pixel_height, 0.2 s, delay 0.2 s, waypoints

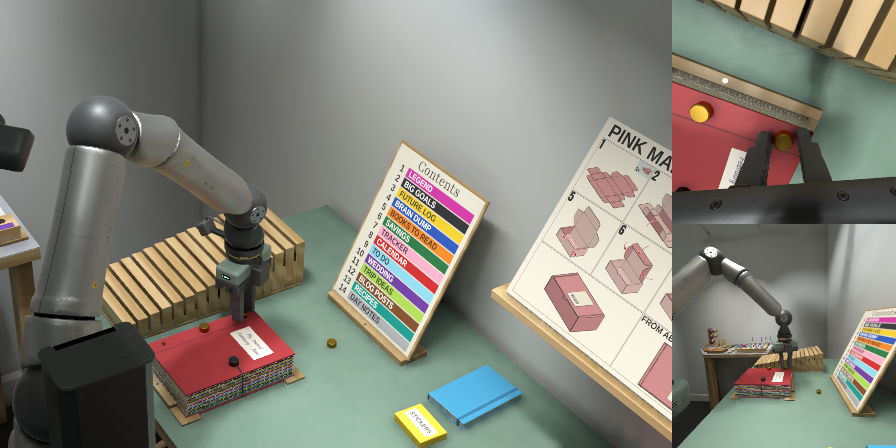R -94 1213 1566, 0 100 0, 49 0 87, 26. Camera 1282, 3 54 84, 100 -6 0

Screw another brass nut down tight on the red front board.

R243309069500397500500
